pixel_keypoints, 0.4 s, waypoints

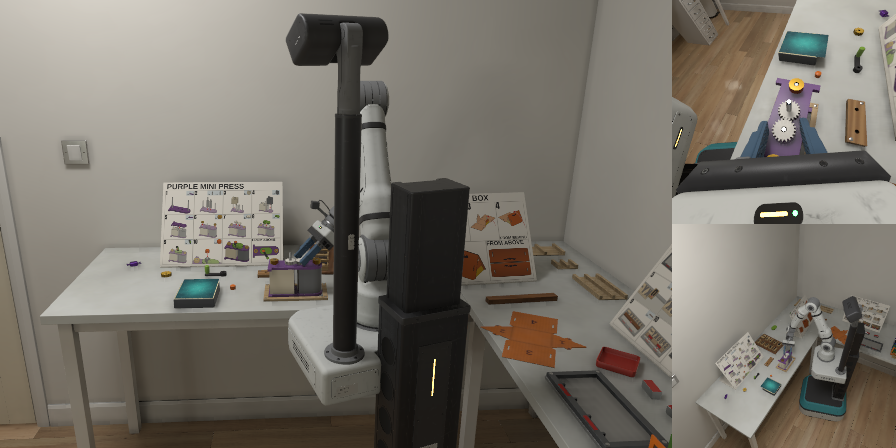R -105 103 1643, -68 73 -5, -38 -29 88, 44. Base. Camera 711, 1 -95 -30

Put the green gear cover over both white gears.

R494493501471543495462529507 B499500499
